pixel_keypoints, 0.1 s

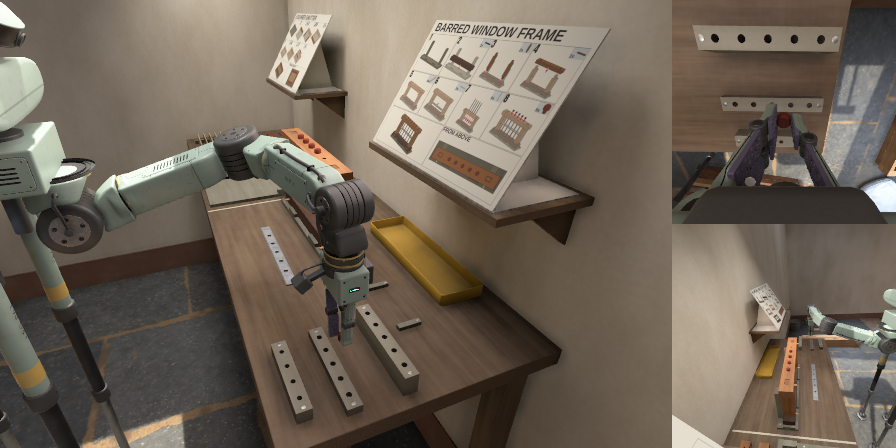R 13 187 711, 0 88 48, 39 44 -81, 17. Base. Camera 622, 0 -88 -48

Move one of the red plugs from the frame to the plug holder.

R513619466509692466516712471
